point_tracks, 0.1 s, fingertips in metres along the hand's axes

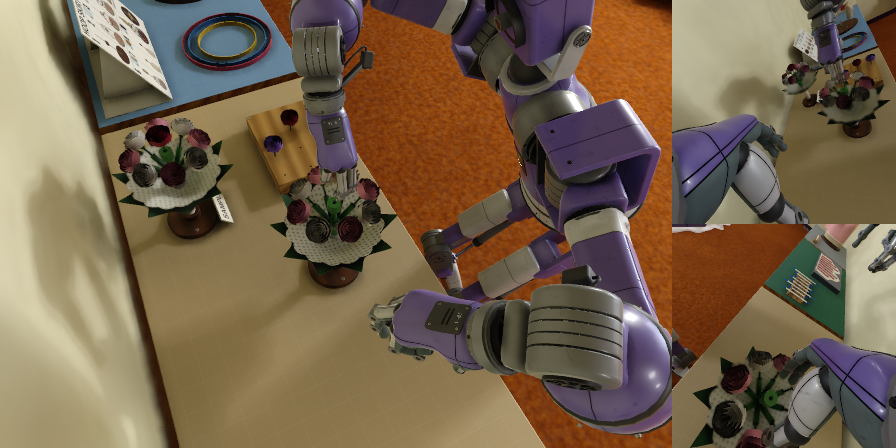R 0 -95 871, -11 34 93, 29 91 -30, 66, tips 15 6 124, 24 87 125, 6 88 126, -10 40 66. L 103 143 582, 0 56 83, 86 43 -29, 80, tips 15 1 124, 24 -94 125, 6 -94 125, -10 -40 66. Base. Camera 984, 0 -56 -83
0: (342.9, 135.2, 0.759)
1: (327.8, 148.9, 0.884)
2: (342.0, 191.2, 0.858)
3 thumb: (0.015, 0.006, 0.124)
4 index: (0.024, 0.087, 0.125)
5 middle: (0.006, 0.088, 0.126)
6 ring: (-0.010, 0.040, 0.066)
10: (440.4, 299.4, 0.482)
11: (461.0, 364.6, 0.567)
12: (384.7, 322.7, 0.596)
13 thumb: (0.015, 0.001, 0.124)
14 index: (0.024, -0.094, 0.125)
15 middle: (0.006, -0.094, 0.125)
16 ring: (-0.010, -0.040, 0.066)
base: (0.000, 0.000, 0.000)

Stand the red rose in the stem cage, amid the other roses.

0: (330.6, 110.4, 0.796)
1: (319.9, 131.2, 0.921)
2: (332.0, 170.2, 0.889)
5 middle: (0.006, 0.087, 0.126)
10: (440.3, 299.1, 0.483)
11: (461.0, 364.5, 0.567)
12: (384.7, 322.7, 0.596)
14 index: (0.023, -0.094, 0.126)
